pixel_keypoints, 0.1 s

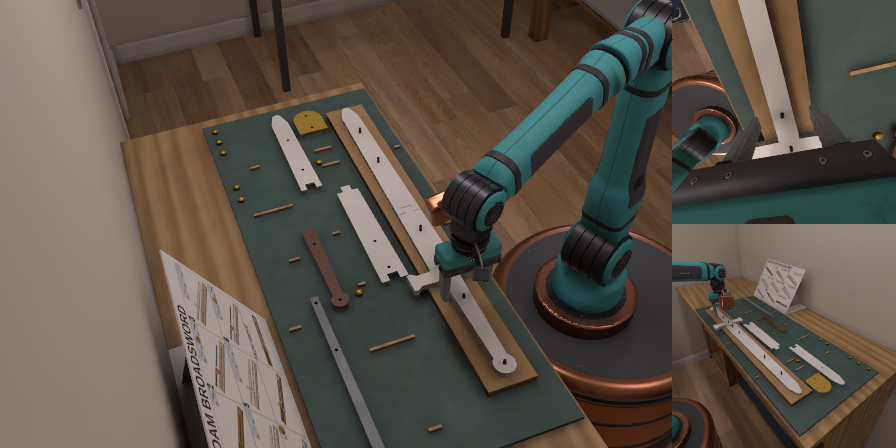R 240 121 1414, 5 71 70, -94 27 -20, 68. Base. Camera 1167, -5 -71 -70

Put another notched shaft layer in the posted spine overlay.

R607497512 B500500500
